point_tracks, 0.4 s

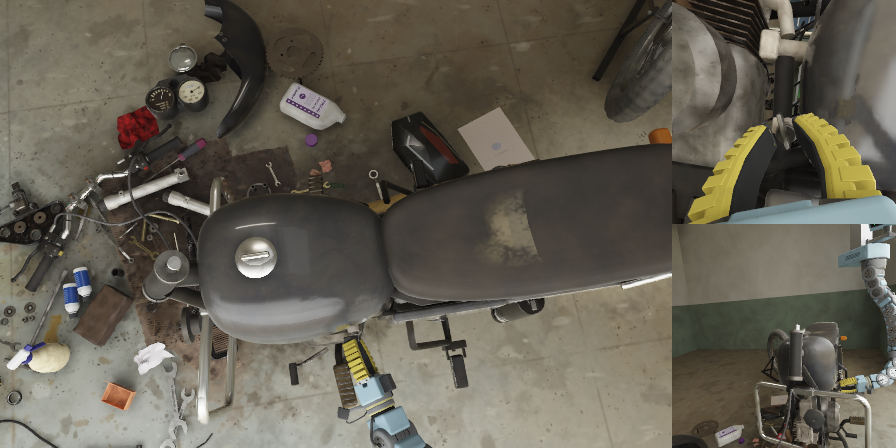R 38 268 1254, -39 -86 32, -37 -17 -91, 22. Base. Camera 1740, 0 -24 -97
0: (374.0, 392.3, 1.215)
1: (355.0, 341.3, 1.273)
2: (348.6, 341.7, 1.235)
base: (0.000, 0.000, 0.000)

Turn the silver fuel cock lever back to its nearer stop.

0: (373.0, 388.7, 1.218)
1: (353.7, 338.0, 1.275)
2: (347.5, 338.4, 1.238)
